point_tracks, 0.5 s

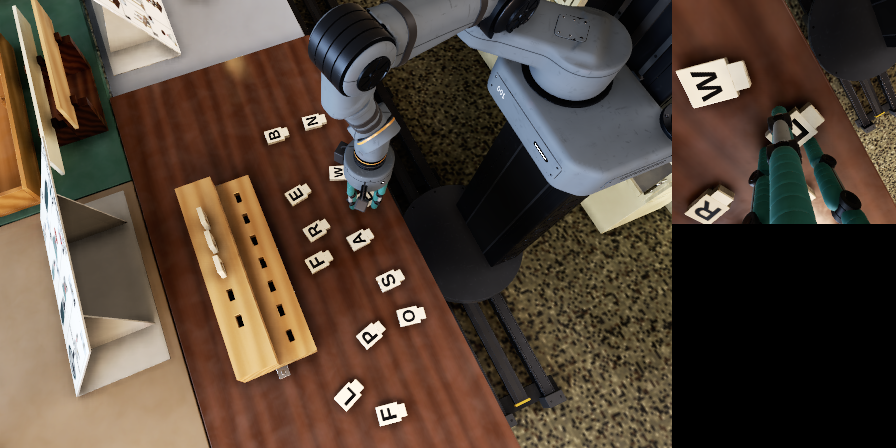R 64 -60 1099, -1 37 93, 85 -49 20, 42. Base. Camera 1013, 1 -37 -93
0: (365.9, 173.7, 0.988)
1: (351.3, 203.9, 1.093)
2: (373.4, 191.1, 1.105)
base: (0.000, 0.000, 0.000)

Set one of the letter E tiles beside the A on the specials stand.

0: (367.2, 170.6, 0.954)
1: (343.5, 203.5, 1.049)
2: (364.0, 194.3, 1.070)
